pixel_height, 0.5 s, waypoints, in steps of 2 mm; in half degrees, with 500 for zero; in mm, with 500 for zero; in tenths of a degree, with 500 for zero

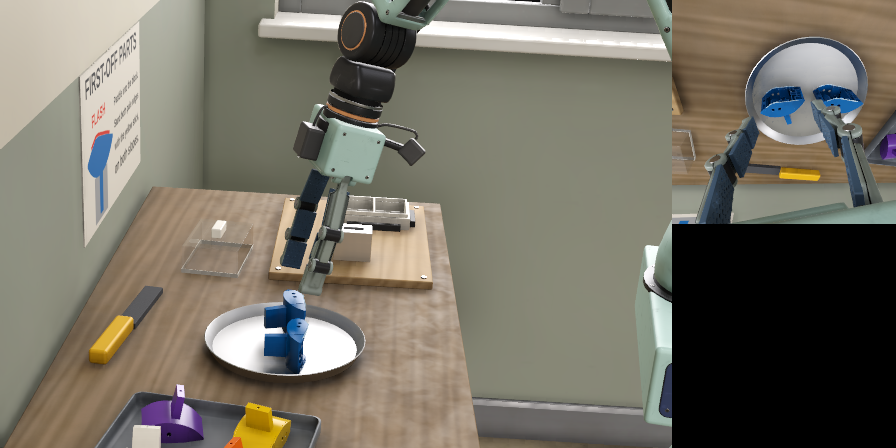R -11 515 1218, -25 97 -8, 31 0 -95, 69. Base. Camera 1427, 2 36 93, 100 -5 0

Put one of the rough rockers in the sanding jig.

R299299432500495500501 B500500500
